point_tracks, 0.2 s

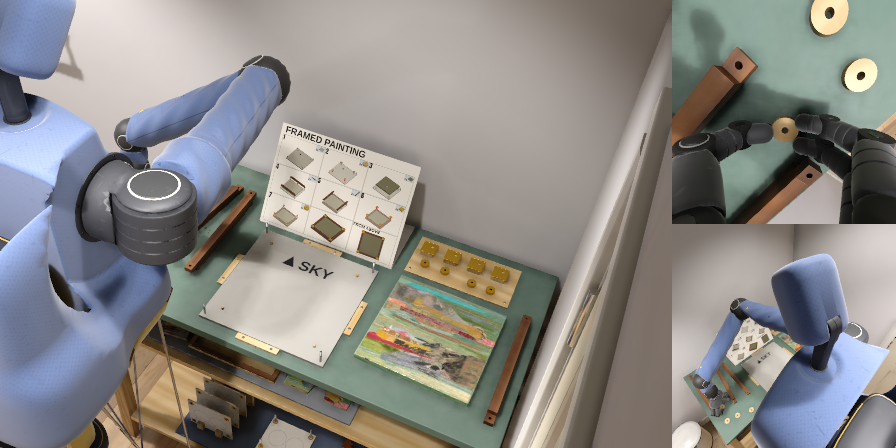R -540 39 2168, -5 72 70, -98 8 -15, 23, tips 0 -24 157, 15 22 159, -15 22 159. Base. Camera 1571, 5 -72 -70
0: (140.8, 206.1, 2.084)
1: (153.9, 236.2, 2.171)
2: (138.5, 237.4, 2.164)
3: (0.000, -0.024, 0.157)
4: (0.015, 0.022, 0.159)
5: (-0.015, 0.022, 0.159)
base: (0.000, 0.000, 0.000)

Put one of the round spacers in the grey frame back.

0: (140.8, 206.1, 2.084)
1: (152.6, 236.3, 2.170)
2: (139.7, 237.3, 2.165)
3: (0.000, -0.022, 0.157)
4: (0.015, 0.020, 0.159)
5: (-0.015, 0.020, 0.159)
